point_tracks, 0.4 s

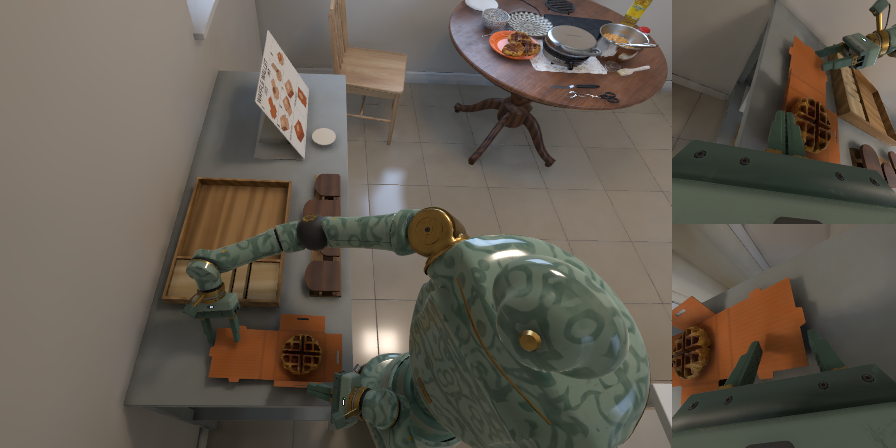R -302 305 995, 14 95 29, -98 9 16, 64. L -58 410 922, -83 1 55, 8 -99 14, 1. Base. Camera 1049, 4 -55 -84
0: (212.4, 296.6, 0.960)
1: (237.5, 335.5, 0.989)
2: (208.2, 336.8, 1.002)
10: (353.2, 399.6, 0.856)
11: (312.2, 383.2, 0.923)
12: (311.4, 391.9, 0.920)
base: (0.000, 0.000, 0.000)

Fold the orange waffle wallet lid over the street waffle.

0: (217.7, 294.2, 0.949)
1: (241.6, 333.9, 0.978)
2: (212.7, 335.0, 0.989)
10: (352.5, 399.4, 0.855)
11: (311.7, 383.2, 0.924)
12: (311.1, 391.6, 0.921)
